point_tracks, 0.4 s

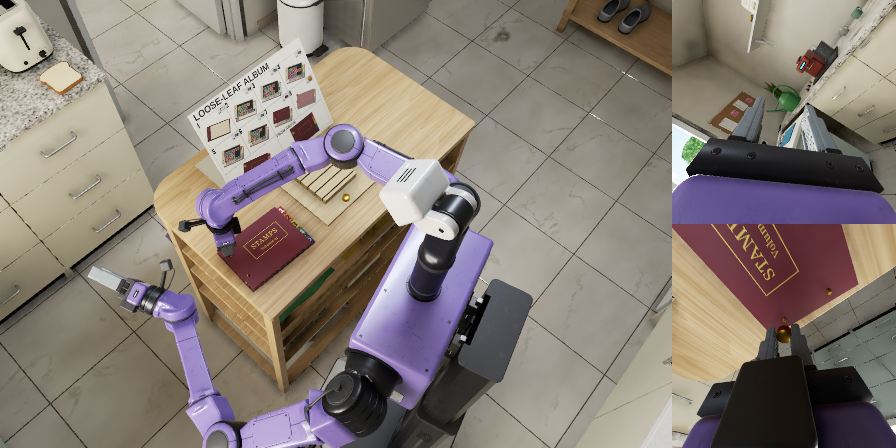R -294 61 1538, -4 50 87, 33 83 -46, 21. L -554 117 1344, -90 -44 -1, -8 14 99, 52. Base. Camera 1453, 3 -50 -87
0: (219.7, 223.6, 1.434)
1: (223.8, 239.4, 1.548)
2: (227.5, 252.3, 1.529)
10: (145.2, 295.4, 1.345)
11: (104.1, 273.9, 1.380)
12: (93.9, 272.2, 1.308)
base: (0.000, 0.000, 0.000)

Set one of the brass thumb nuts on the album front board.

0: (220.9, 226.6, 1.447)
1: (225.9, 245.2, 1.556)
2: (227.7, 251.5, 1.546)
10: (145.2, 295.4, 1.345)
11: (104.0, 273.9, 1.379)
12: (94.0, 272.2, 1.308)
base: (0.000, 0.000, 0.001)
